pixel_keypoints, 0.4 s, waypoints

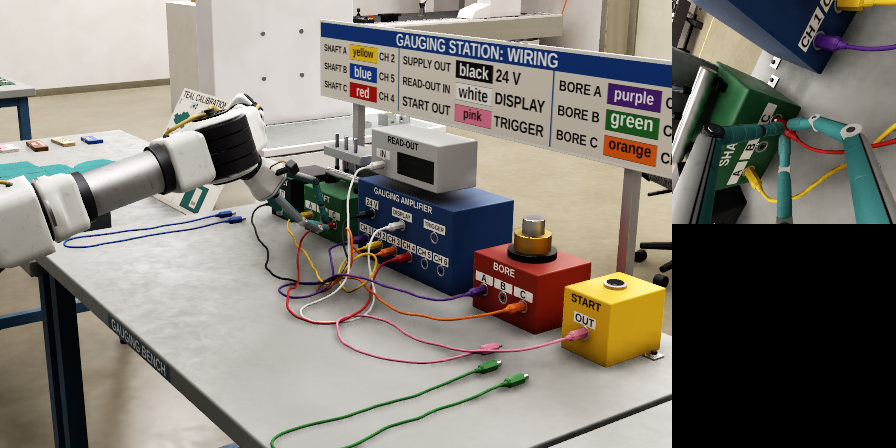R -26 -2 1950, 67 52 54, -56 82 -10, 6, tips 0 -5 196, 10 5 199, -10 7 198. Base. Camera 1447, -1 -96 -28

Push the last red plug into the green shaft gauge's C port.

R453448502500480503487509502t500507498i459489479m539486479 B500500500
